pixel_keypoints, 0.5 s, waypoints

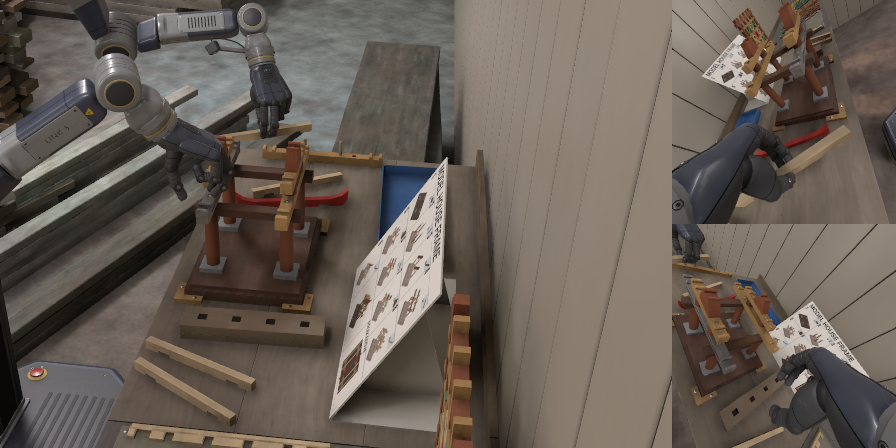R -223 -55 1495, -3 86 52, 91 -19 36, 35, tips 15 22 124, 24 72 125, 6 72 125, -10 41 66, -21 39 60. L -156 -205 2026, -3 86 52, -40 -49 78, 9, tips 15 -34 124, 23 -58 125, 6 -58 125, -10 -43 55, -22 -41 51. Base. Camera 1026, 3 -85 -52

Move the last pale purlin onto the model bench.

R370288565358386568387385558t500500500i500500500m500500500r500500499l501500500 L426338534424408531429413536t502485495i500507498m500508497r500500500l500500500 B500500500
